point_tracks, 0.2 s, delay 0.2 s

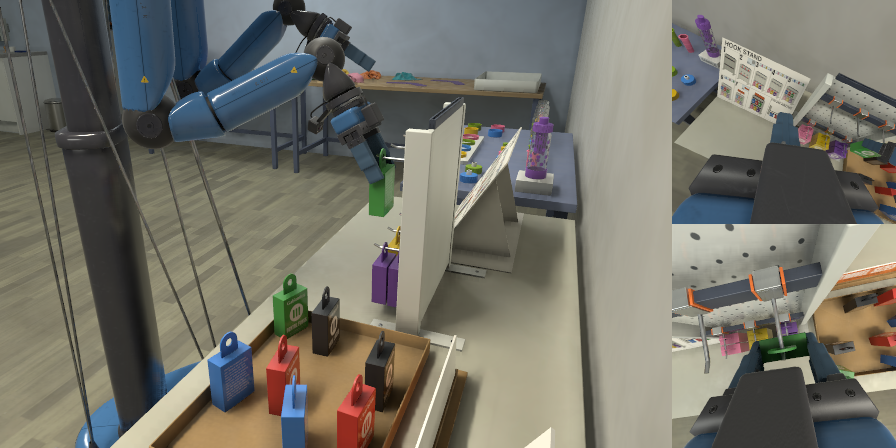R 83 -99 936, 47 87 14, -40 35 -85, 60. L 76 -376 1189, 83 56 7, -13 31 -94, 0. Base. Camera 1301, 0 -93 -38
0: (349.6, 110.6, 0.920)
1: (386.5, 163.8, 0.970)
2: (372.4, 175.1, 0.902)
10: (325.1, 33.1, 1.181)
11: (367.2, 62.9, 1.180)
12: (367.7, 62.8, 1.199)
base: (0.000, 0.000, 0.000)

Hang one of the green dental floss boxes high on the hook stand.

0: (369.2, 113.3, 0.906)
1: (405.2, 167.4, 0.954)
2: (393.3, 178.3, 0.891)
10: (325.1, 33.1, 1.181)
11: (367.2, 63.0, 1.180)
12: (367.8, 62.8, 1.199)
